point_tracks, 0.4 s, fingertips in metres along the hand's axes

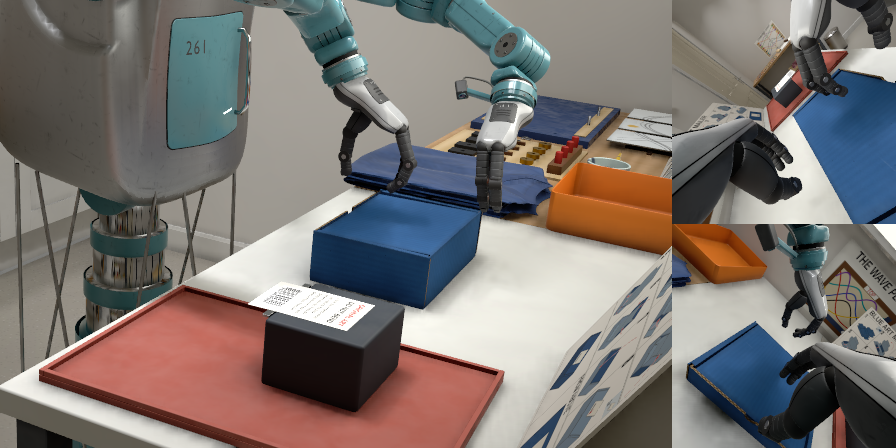R 50 -71 1312, -17 92 36, 90 29 -33, 60, tips 15 9 124, 21 85 125, 4 84 125. L 218 -34 1293, -2 98 21, 31 -20 93, 22, tips 16 -29 124, 21 -65 126, 4 -65 125. Base. Camera 1281, 9 -94 -32
0: (386.3, 91.7, 1.269)
1: (344.8, 165.7, 1.325)
2: (396.0, 181.2, 1.299)
3 thumb: (0.015, 0.009, 0.124)
4 index: (0.021, 0.085, 0.125)
5 middle: (0.004, 0.084, 0.125)
10: (494.7, 112.8, 1.267)
11: (492.3, 195.9, 1.312)
12: (487.6, 201.0, 1.274)
13 thumb: (0.016, -0.029, 0.124)
14 index: (0.021, -0.065, 0.126)
15 middle: (0.004, -0.065, 0.125)
base: (0.000, 0.000, 0.000)

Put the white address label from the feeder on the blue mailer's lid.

0: (418.1, 78.4, 1.216)
1: (368.5, 150.6, 1.273)
2: (411.7, 169.7, 1.254)
3 thumb: (0.015, 0.014, 0.124)
4 index: (0.021, 0.077, 0.125)
5 middle: (0.004, 0.077, 0.125)
10: (490.3, 107.4, 1.279)
11: (485.5, 191.3, 1.316)
12: (482.5, 194.2, 1.286)
13 thumb: (0.015, -0.033, 0.124)
14 index: (0.021, -0.059, 0.126)
15 middle: (0.004, -0.061, 0.125)
